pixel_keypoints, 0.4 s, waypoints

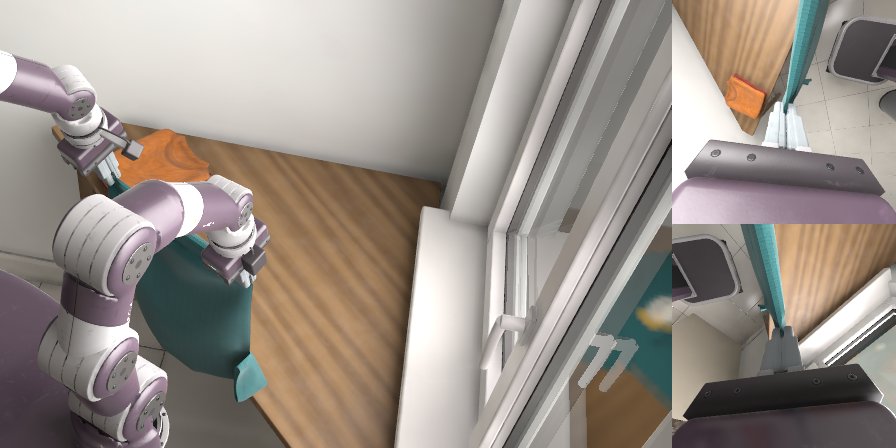R -142 79 1483, 4 47 88, 62 -70 35, 4. L -375 -84 1581, 5 47 88, -63 70 -34, 5. Base. Camera 1604, 12 -64 -76

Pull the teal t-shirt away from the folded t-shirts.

R398522500404581500412568499 L253363500267432500280413501 B500500500
